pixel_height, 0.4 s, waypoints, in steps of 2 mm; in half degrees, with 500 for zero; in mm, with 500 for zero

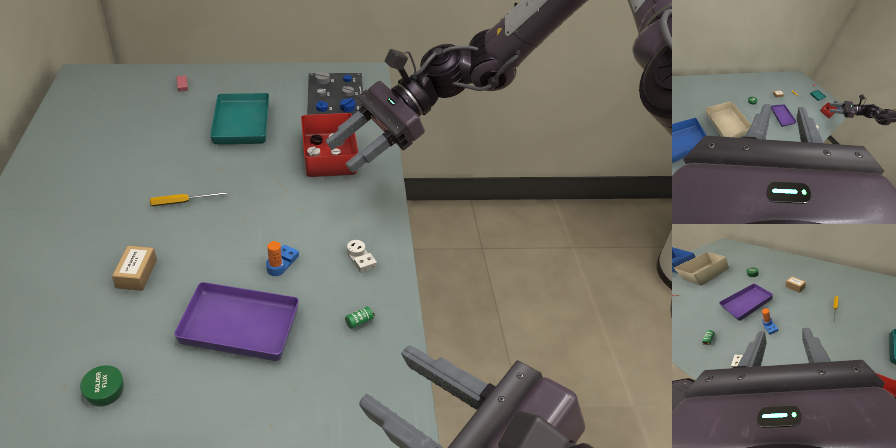R 12 660 904, -78 46 -43, -52 -9 85, 52. L 46 438 304, -65 24 73, 67 -29 69, 38. Camera 1606, 0 67 74, 100 0 0

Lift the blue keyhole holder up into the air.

R300204439512453476500 L375388571505493478500
